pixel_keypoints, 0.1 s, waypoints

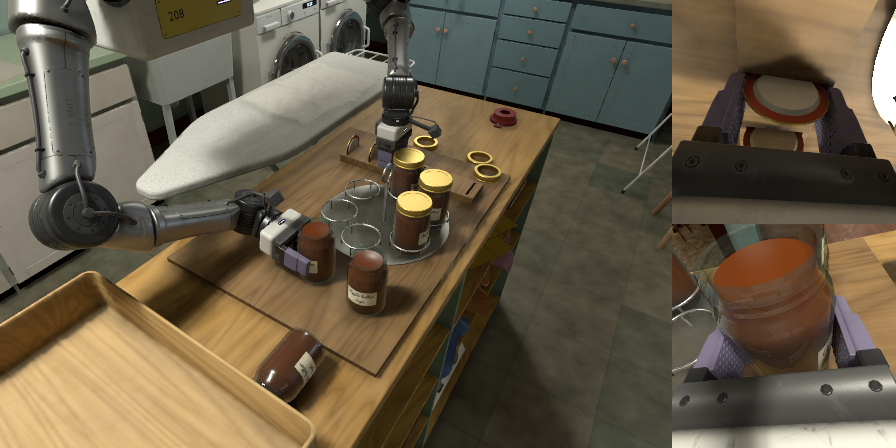R -38 56 885, 82 47 -34, -56 52 -65, 72. L 146 -172 1194, 0 78 62, -55 52 -66, 62. Base. Camera 658, 0 -78 -62

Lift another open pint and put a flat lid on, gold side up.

R431488493491514490467549498 L560327491548401495562384489 B500500500
